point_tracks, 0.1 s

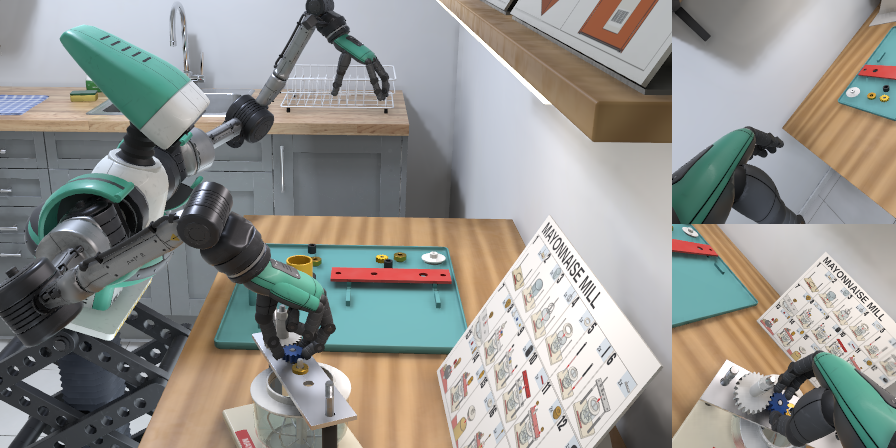R -55 158 991, -2 93 36, 96 -8 26, 20, tips 15 29 124, 24 64 125, 7 64 125, -10 43 56, -22 41 51. L 52 -310 1840, -1 94 35, -92 -14 36, 96, tips 15 12 123, 21 -106 124, 4 -106 125, -13 -107 122, -28 -104 102. Base. Camera 640, 0 -94 -35
0: (291.4, 260.3, 0.948)
1: (276.4, 348.3, 0.986)
2: (306.7, 344.5, 0.996)
3: (0.015, 0.029, 0.124)
4: (0.024, 0.064, 0.125)
5: (0.007, 0.064, 0.125)
6: (-0.010, 0.043, 0.056)
7: (-0.022, 0.041, 0.051)
10: (357.6, 40.7, 1.797)
11: (334.4, 90.2, 1.861)
12: (379.9, 94.2, 1.819)
13: (0.015, 0.012, 0.123)
14: (0.021, -0.106, 0.124)
15: (0.004, -0.106, 0.125)
16: (-0.013, -0.107, 0.122)
17: (-0.028, -0.104, 0.102)
base: (0.000, 0.000, 0.000)

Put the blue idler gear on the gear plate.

0: (291.5, 260.6, 0.948)
1: (281.6, 347.9, 0.988)
2: (301.5, 345.4, 0.994)
3: (0.016, 0.029, 0.124)
4: (0.024, 0.063, 0.125)
5: (0.007, 0.063, 0.125)
6: (-0.010, 0.042, 0.056)
7: (-0.021, 0.042, 0.051)
10: (357.7, 40.6, 1.798)
11: (334.5, 90.2, 1.861)
12: (380.0, 94.1, 1.819)
